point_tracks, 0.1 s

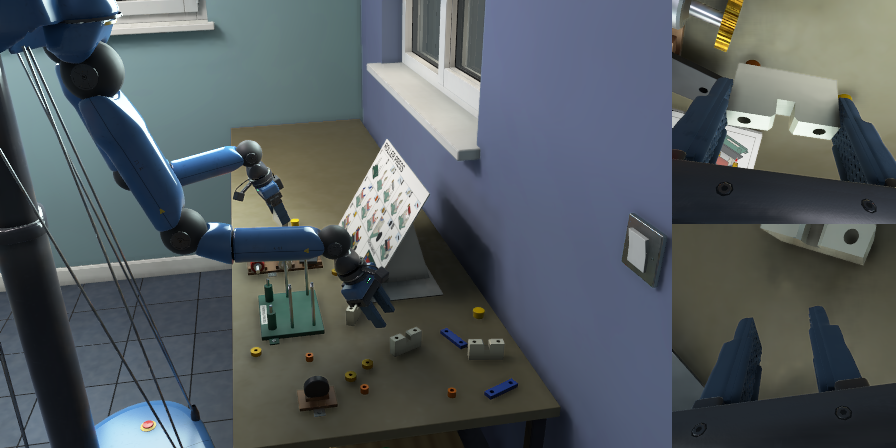R 109 210 1478, 51 77 39, -46 63 -63, 38. L -170 -30 1931, 34 75 56, -44 -40 80, 74. Base. Camera 868, -3 -91 -42
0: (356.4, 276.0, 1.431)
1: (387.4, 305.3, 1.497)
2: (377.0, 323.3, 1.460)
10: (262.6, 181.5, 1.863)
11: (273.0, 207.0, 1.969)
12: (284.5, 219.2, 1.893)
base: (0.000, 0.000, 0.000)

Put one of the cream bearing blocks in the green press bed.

0: (356.5, 276.0, 1.431)
1: (387.5, 305.3, 1.497)
2: (377.1, 323.4, 1.460)
10: (264.6, 181.0, 1.841)
11: (276.7, 208.5, 1.939)
12: (282.9, 220.6, 1.867)
